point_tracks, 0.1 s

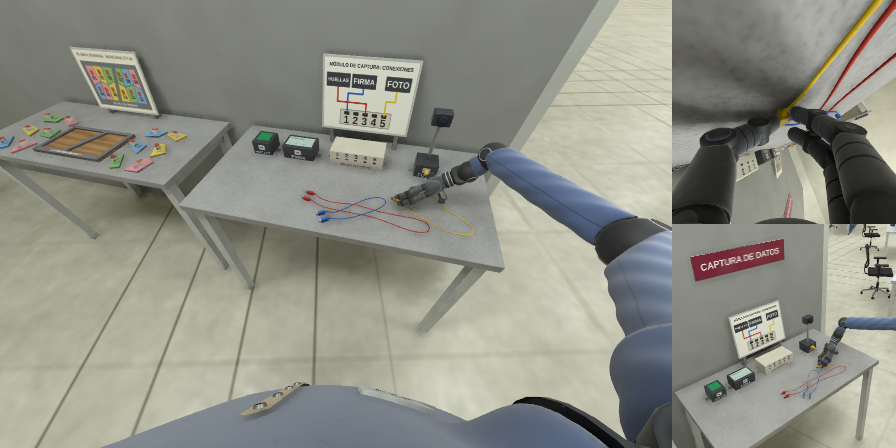R 276 -110 1023, -80 31 51, -39 38 -84, 10, tips 0 -17 176, 15 17 178, -15 16 178. Base. Camera 741, 0 -64 -77
0: (428.6, 185.9, 0.962)
1: (400.9, 195.9, 1.036)
2: (399.7, 198.0, 1.010)
3: (0.000, -0.017, 0.176)
4: (0.015, 0.017, 0.178)
5: (-0.015, 0.016, 0.178)
base: (0.000, 0.000, 0.000)

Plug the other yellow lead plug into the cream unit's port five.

0: (428.4, 186.7, 0.964)
1: (400.6, 197.0, 1.035)
2: (399.7, 198.5, 1.016)
3: (0.000, -0.013, 0.177)
4: (0.015, 0.012, 0.178)
5: (-0.015, 0.011, 0.178)
